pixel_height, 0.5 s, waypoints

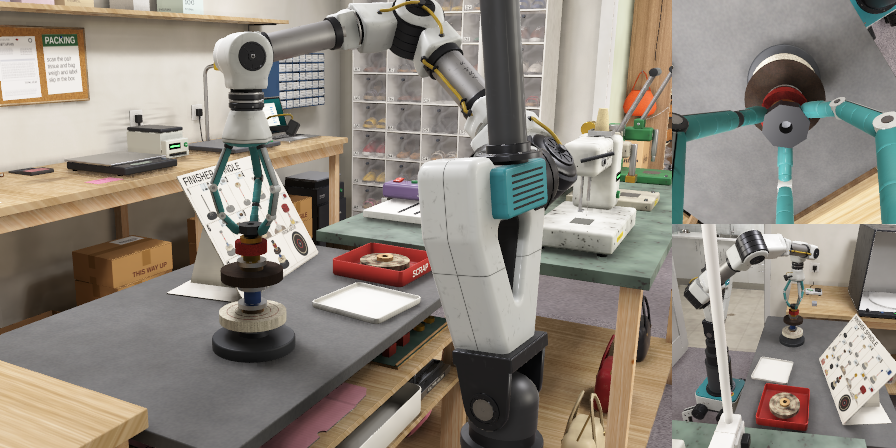R -151 297 1229, 0 100 -1, -17 -1 -99, 35, tips 0 -24 198, 24 11 199, -18 12 198. Base. Camera 519, 0 23 97, 100 0 0

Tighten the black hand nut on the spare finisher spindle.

R248226223500501500503t500499500i502502500m499501500 B500500500
